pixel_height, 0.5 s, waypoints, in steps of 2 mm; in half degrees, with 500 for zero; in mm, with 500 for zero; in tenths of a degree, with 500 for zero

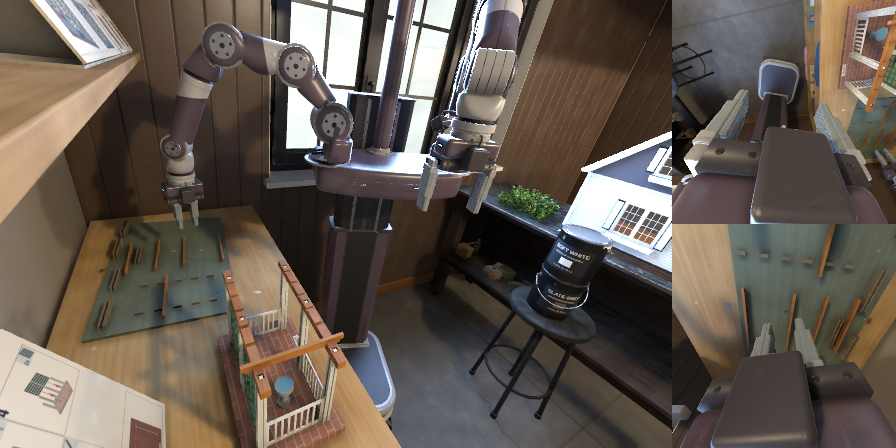R -388 447 783, 0 100 0, -76 0 -65, 30. L 238 204 524, 0 100 0, -99 0 -14, 94. Base. Camera 1448, 5 46 89, 99 -11 0

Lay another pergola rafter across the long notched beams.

R181231461501533501500 L448203622 B500500500
